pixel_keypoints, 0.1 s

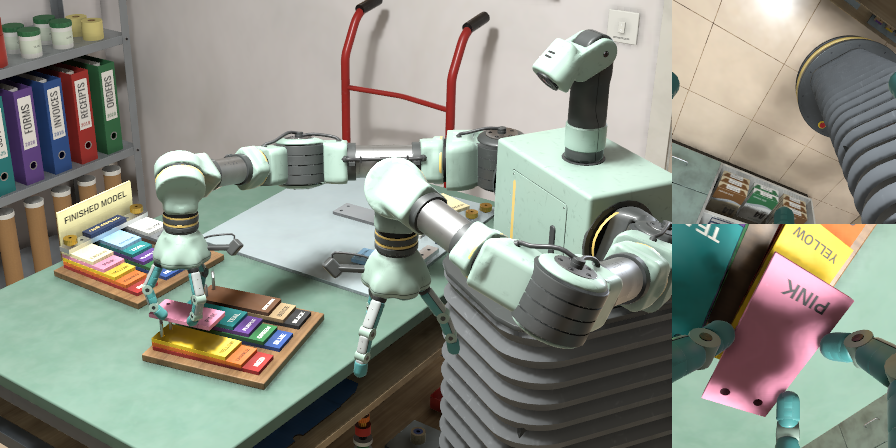R -262 148 1793, -3 94 35, -40 31 -87, 60, tips 0 -45 147, 28 20 146, -28 20 146. L 84 168 1489, 1 90 43, -38 -39 84, 142, tips 0 82 147, 71 -41 147, -71 -41 147. Base. Camera 1840, -1 -90 -43

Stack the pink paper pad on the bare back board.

R346531502357617498338639505t500506500i500496500m500496500 L559563500535635500583717500 B500500500
